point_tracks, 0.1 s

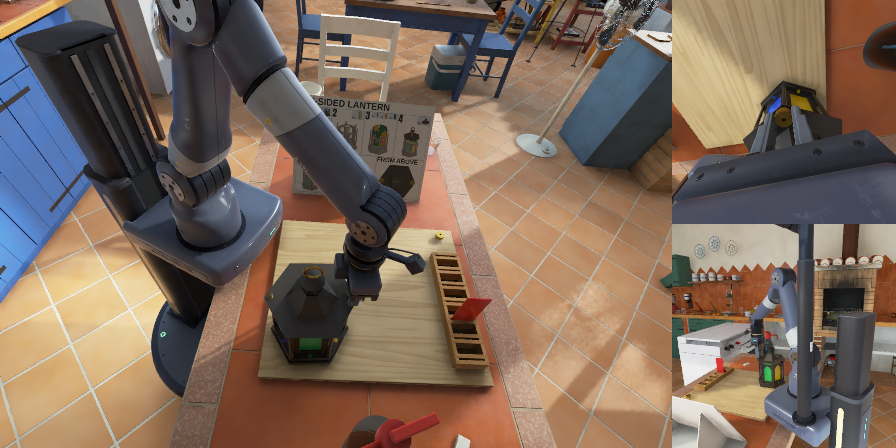R 32 133 630, -11 64 76, 9 76 -64, 24. Base. Camera 748, 8 -65 -75
0: (362.4, 256.7, 0.539)
1: (350.2, 281.9, 0.644)
2: (352.9, 302.2, 0.616)
base: (0.000, 0.000, 0.000)

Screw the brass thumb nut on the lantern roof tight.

0: (362.8, 256.8, 0.540)
1: (350.1, 278.9, 0.649)
2: (353.7, 305.7, 0.612)
